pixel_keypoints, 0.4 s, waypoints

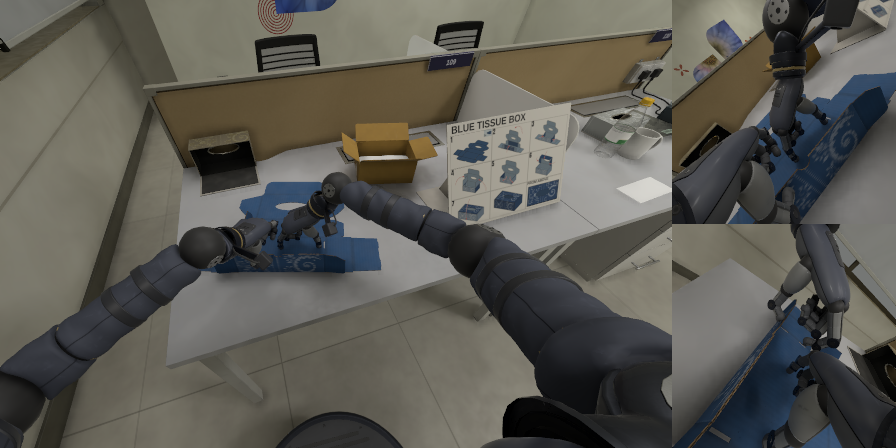R -101 61 745, 0 66 75, -100 2 -2, 62, tips 12 -5 123, 13 99 124, 6 44 73, -10 41 65, -22 40 58. L -171 65 676, 6 54 84, -33 81 -49, 29, tips 15 -16 107, 16 -77 108, 6 -44 74, -10 -40 66, -21 -39 59. Base. Head -12 48. Camera 607, 0 -67 -74

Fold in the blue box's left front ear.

R459493513478536510451537511t504503501i501497502m500500499r500500500l500500500 L411489472419550464436512484t499520517i499479518m500500500r500500500l500500500 B500500500 E499500
